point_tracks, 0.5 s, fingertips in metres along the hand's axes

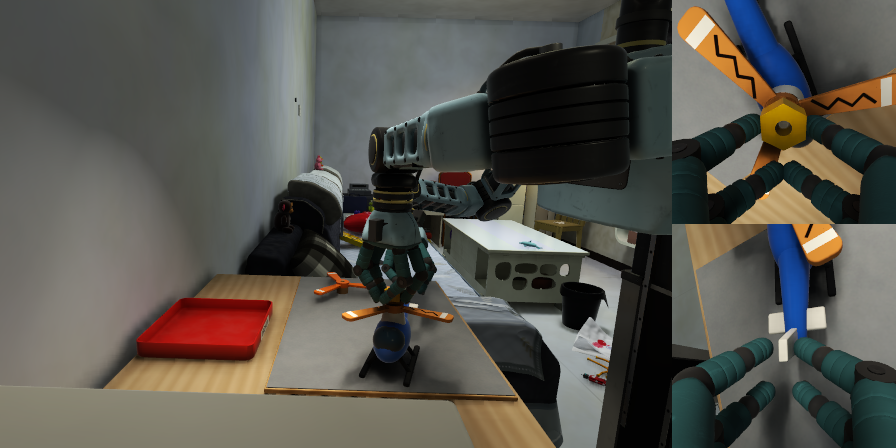R 148 122 815, 2 89 -46, -91 21 36, 13, tips 19 -15 131, 19 15 131, -19 14 131, -19 -15 131. L 81 110 643, -3 98 17, 75 13 -65, 26, tips 18 20 130, 19 -22 131, -19 -6 126, -19 6 126. Base. Camera 1114, 3 -98 -18
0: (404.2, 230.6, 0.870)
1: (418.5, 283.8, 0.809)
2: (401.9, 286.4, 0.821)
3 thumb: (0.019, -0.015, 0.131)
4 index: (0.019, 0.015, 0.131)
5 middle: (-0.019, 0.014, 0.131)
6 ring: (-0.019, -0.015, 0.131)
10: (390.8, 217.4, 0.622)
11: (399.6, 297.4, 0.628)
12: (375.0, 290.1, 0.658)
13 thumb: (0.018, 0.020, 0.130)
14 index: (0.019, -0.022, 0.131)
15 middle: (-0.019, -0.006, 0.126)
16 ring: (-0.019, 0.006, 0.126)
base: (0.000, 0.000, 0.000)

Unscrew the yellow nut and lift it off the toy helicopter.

0: (404.3, 230.6, 0.870)
1: (418.4, 283.8, 0.809)
2: (402.1, 286.4, 0.821)
4 index: (0.019, 0.014, 0.131)
10: (402.9, 217.6, 0.618)
11: (408.1, 293.7, 0.642)
12: (389.3, 294.9, 0.635)
13 thumb: (0.018, 0.008, 0.126)
14 index: (0.019, -0.002, 0.124)
15 middle: (-0.019, -0.003, 0.125)
16 ring: (-0.019, 0.003, 0.125)
